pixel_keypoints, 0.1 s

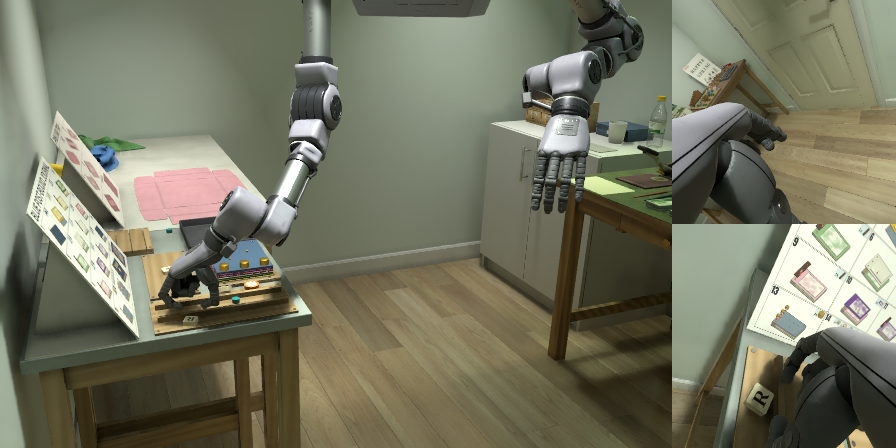R -278 164 1253, 1 95 32, -100 0 5, 19, tips 16 23 108, 23 70 110, 5 43 74, -11 40 67, -27 37 59. L 368 -50 1125, 0 94 33, 42 -30 85, 96, tips 15 12 123, 26 -105 124, 5 -106 125, -16 -106 122, -40 -102 103. Base. Camera 595, 0 -94 -33

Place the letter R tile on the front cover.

R351540499367626498345625499t500500501i500500500m500500500r500500500l500500500 L717354500 B500500500
